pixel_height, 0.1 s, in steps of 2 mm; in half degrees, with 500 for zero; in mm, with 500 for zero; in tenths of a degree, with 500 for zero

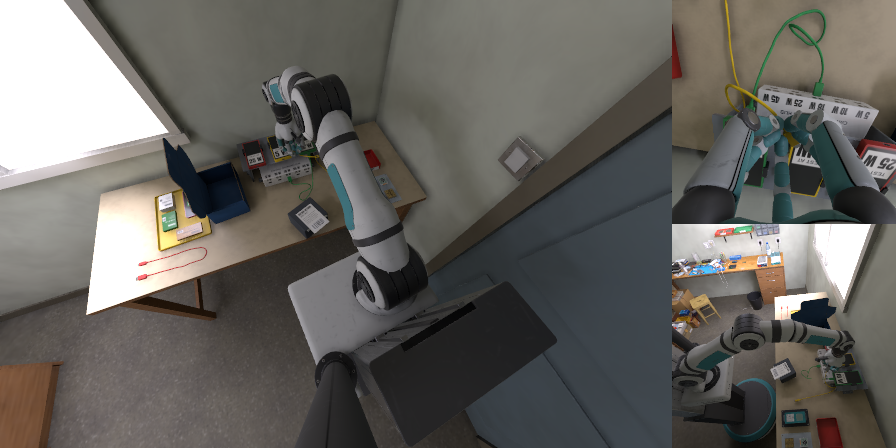R -172 701 715, 10 99 -4, -91 11 40, 14, tips 0 -13 144, 12 -4 144, 13 11 146, -12 10 145, -11 -4 144. Base. Camera 1692, 0 89 46, 100 0 0

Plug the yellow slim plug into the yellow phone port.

R294150496500501500486t500500500i499501500m494499498r506499498l501500500 B500500500
